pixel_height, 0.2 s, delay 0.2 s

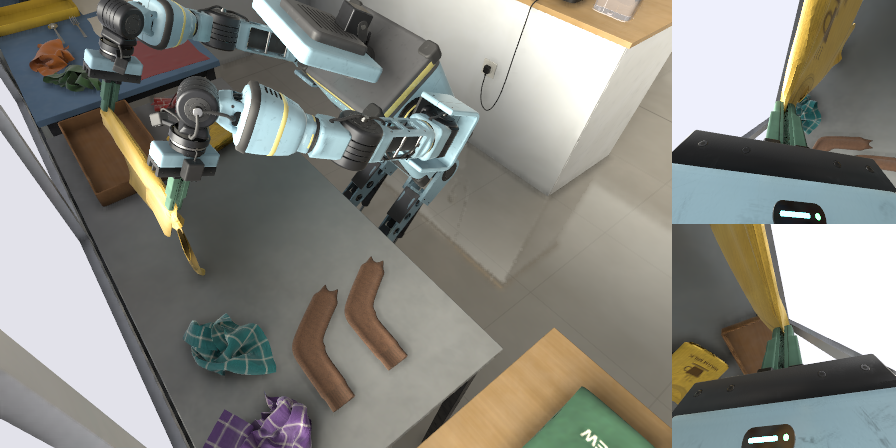R -543 615 896, -39 88 -28, -69 -48 -54, 3. L -311 616 580, -37 88 -29, 70 47 54, 4. Base. Camera 954, 0 76 65, 100 0 0

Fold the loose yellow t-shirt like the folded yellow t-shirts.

R102102349498500503497 L168200347498500502496 B500500500
